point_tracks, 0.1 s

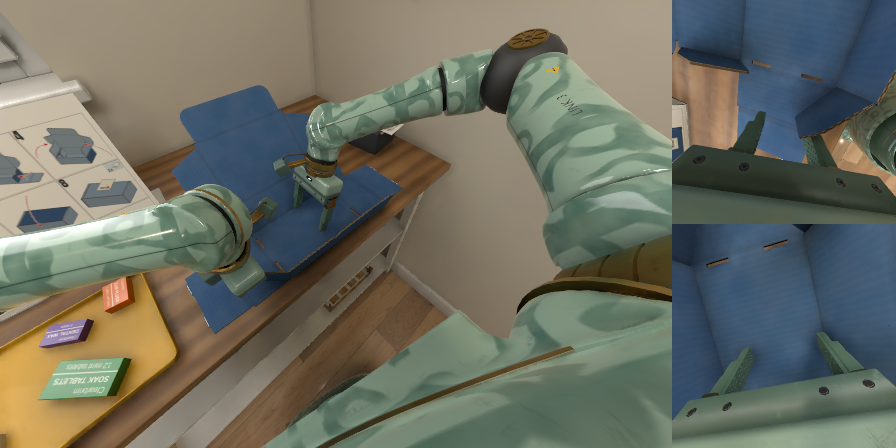R -64 -25 552, -23 74 63, -67 -59 45, 88. L -175 88 422, -18 41 90, 65 73 -20, 51. Base. Camera 1243, 0 -60 -80
0: (318.1, 169.8, 0.477)
1: (323.2, 226.2, 0.528)
2: (296.1, 201.0, 0.576)
10: (225.7, 251.2, 0.314)
11: (252.9, 284.7, 0.414)
12: (231.5, 255.7, 0.429)
base: (0.000, 0.000, 0.000)

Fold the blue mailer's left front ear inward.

0: (318.9, 173.7, 0.486)
1: (324.2, 228.9, 0.537)
2: (297.3, 203.9, 0.586)
10: (236.4, 238.7, 0.326)
11: (257.0, 269.8, 0.429)
12: (242.4, 250.6, 0.438)
